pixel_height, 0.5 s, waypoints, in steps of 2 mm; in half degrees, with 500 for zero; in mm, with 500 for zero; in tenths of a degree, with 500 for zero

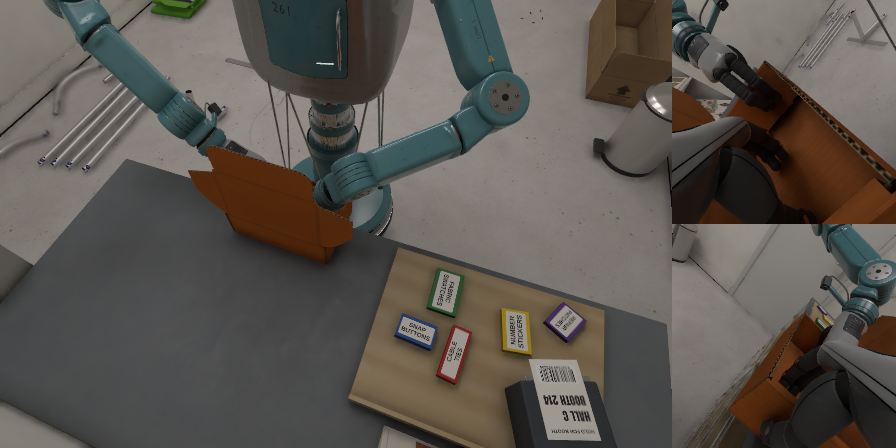R -195 698 537, 8 100 -4, 92 -9 -38, 35, tips 15 24 123, 21 73 125, 5 75 125. L -87 722 443, -6 98 -16, 94 0 -35, 61, tips 16 -9 124, 21 -88 125, 4 -84 125. Base. Camera 1499, -2 85 53, 100 3 0

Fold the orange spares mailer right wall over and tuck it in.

R258187400500500500473t501516497i499485497m500492499 L306228384501500500498t501499500i500503501m499500500
